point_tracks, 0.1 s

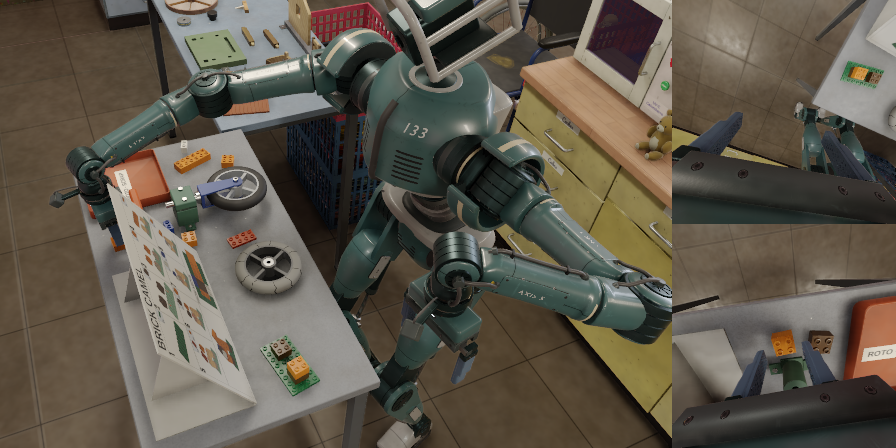R -501 18 1465, 3 66 75, -49 -65 59, 49. L 152 195 1015, -5 70 71, -57 -60 55, 110. Base. Camera 1129, 5 -70 -71
0: (98.2, 194.4, 1.375)
1: (119.0, 240.9, 1.445)
2: (110.3, 221.1, 1.485)
10: (444.5, 299.6, 0.930)
11: (405.2, 318.2, 1.051)
12: (459.5, 376.8, 0.979)
base: (0.000, 0.000, 0.000)

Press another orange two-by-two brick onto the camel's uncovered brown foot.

0: (100.1, 201.8, 1.391)
1: (120.8, 247.5, 1.460)
2: (112.1, 227.8, 1.501)
10: (444.7, 299.4, 0.930)
11: (405.3, 318.0, 1.051)
12: (459.6, 376.7, 0.979)
